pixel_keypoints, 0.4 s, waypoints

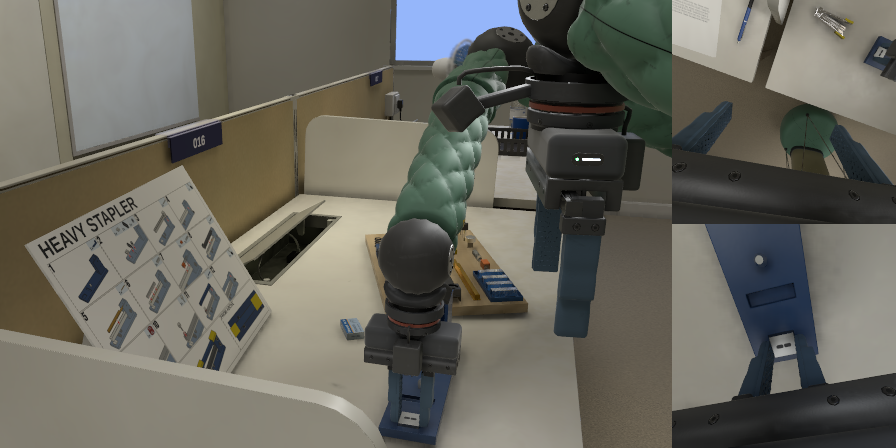R 93 236 818, 0 96 29, 96 8 -28, 25. L 166 45 490, 1 95 30, 16 -29 94, 110. Camera 500, 0 -95 -30

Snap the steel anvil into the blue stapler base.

R576662504559785504586793507 L734350501
